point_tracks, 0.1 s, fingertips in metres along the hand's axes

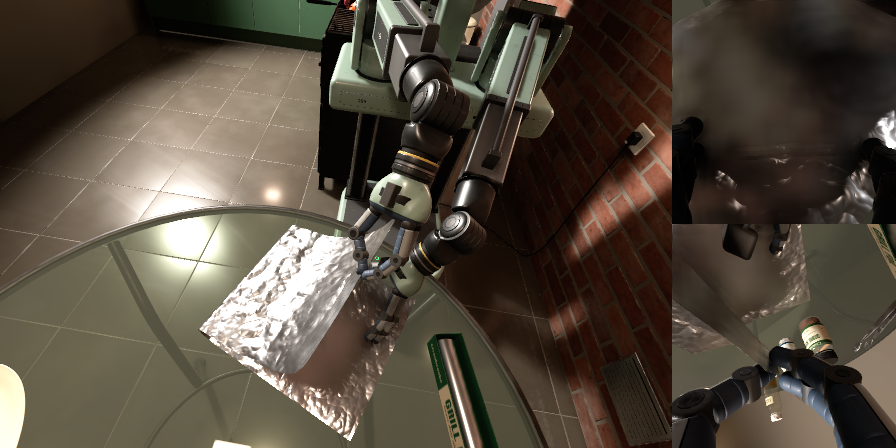R 52 70 476, -35 91 20, 73 40 -55, 0, tips 0 -15 144, 12 -4 145, -12 3 145. L 57 163 665, -68 60 42, -24 -73 64, 126, tips 0 75 145, 12 -74 147, -12 -75 146. Camera 625, 8 -64 -76
0: (401.7, 195.0, 0.452)
1: (364.8, 266.7, 0.482)
2: (375.4, 273.1, 0.471)
3 thumb: (0.000, -0.015, 0.144)
4 index: (0.012, -0.004, 0.145)
5 middle: (-0.012, 0.003, 0.145)
10: (406.8, 270.2, 0.614)
11: (352.7, 272.3, 0.712)
12: (373.6, 334.5, 0.618)
13 thumb: (0.000, 0.075, 0.145)
14 index: (0.012, -0.074, 0.147)
15 middle: (-0.012, -0.075, 0.146)

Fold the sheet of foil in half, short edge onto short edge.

0: (401.6, 195.1, 0.452)
1: (364.6, 266.8, 0.482)
2: (375.5, 273.4, 0.470)
3 thumb: (0.000, -0.014, 0.144)
10: (405.0, 270.7, 0.620)
11: (351.8, 273.4, 0.718)
12: (372.5, 334.8, 0.622)
13 thumb: (0.000, 0.074, 0.145)
15 middle: (-0.012, -0.073, 0.147)
